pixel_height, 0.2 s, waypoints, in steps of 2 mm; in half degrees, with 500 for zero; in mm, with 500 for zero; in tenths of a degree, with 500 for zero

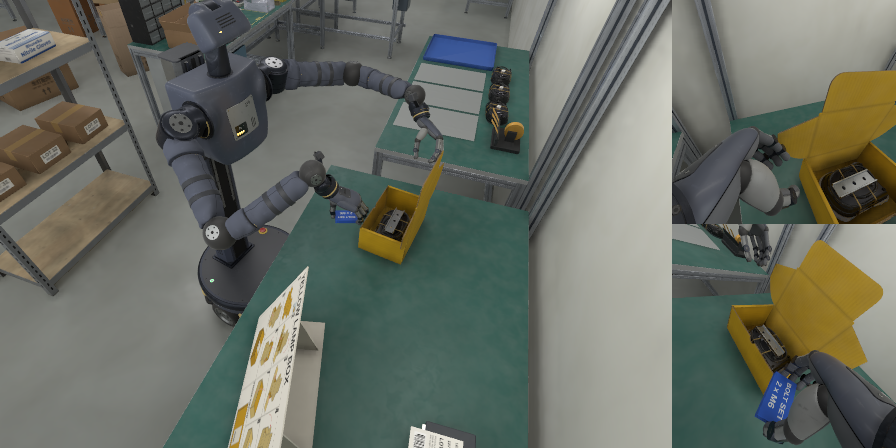R 52 845 846, -1 100 9, 100 1 5, 64, tips 15 6 125, 21 85 126, 4 85 125, -13 80 122, -27 83 109. L 324 795 1086, -29 78 -56, -89 0 46, 36, tips 15 -21 124, 21 -72 126, 4 -72 125, -13 -73 121, -28 -74 109. Base. Camera 1797, 2 72 69, 100 -2 0

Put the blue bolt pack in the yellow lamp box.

R359209478499519499485t500517500i500492500m500492499r500499500l500500500 L435150510485500509501t500500500i500499500m500500500r500500500l500500500 B500500500
